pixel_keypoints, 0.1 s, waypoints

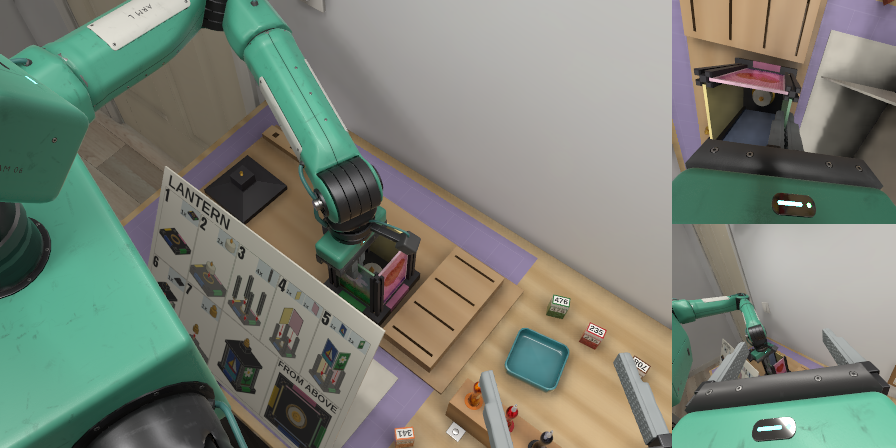R 193 135 572, -11 -79 60, 99 -13 1, 110. L 29 70 1037, 6 55 84, -63 67 -39, 2. Camera 1035, -5 -54 -84

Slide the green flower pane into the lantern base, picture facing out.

R769901501646744501793714501 L515503502510577498524552505
